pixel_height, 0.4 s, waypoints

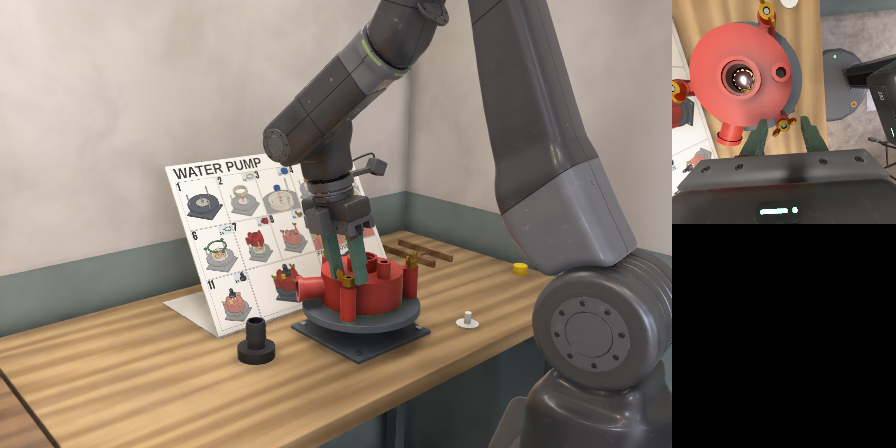R 24 348 929, 20 98 0, 62 -13 -78, 47. Base. Camera 484, 0 28 96, 100 -1 0

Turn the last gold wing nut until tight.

R348275130491418522500
